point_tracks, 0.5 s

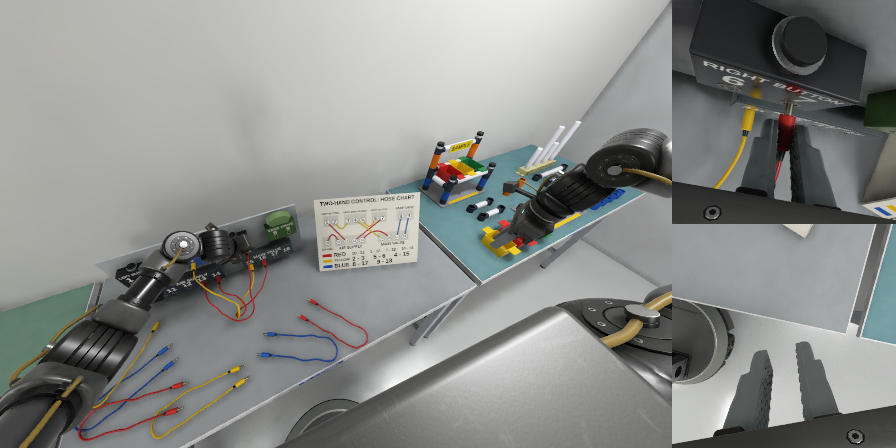R 441 46 610, -19 56 80, 64 -55 54, 20. L -323 98 796, -2 19 98, 87 -48 11, 12. Base. Head -21 46. Camera 811, 0 -70 -72
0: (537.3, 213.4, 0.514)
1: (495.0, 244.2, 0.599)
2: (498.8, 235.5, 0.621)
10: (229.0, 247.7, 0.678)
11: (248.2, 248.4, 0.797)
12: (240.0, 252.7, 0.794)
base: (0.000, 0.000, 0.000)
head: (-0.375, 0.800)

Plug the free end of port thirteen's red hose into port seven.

0: (536.8, 213.2, 0.515)
1: (494.7, 244.0, 0.601)
2: (498.5, 235.3, 0.622)
10: (229.0, 243.8, 0.692)
11: (246.2, 245.1, 0.811)
12: (241.1, 247.8, 0.809)
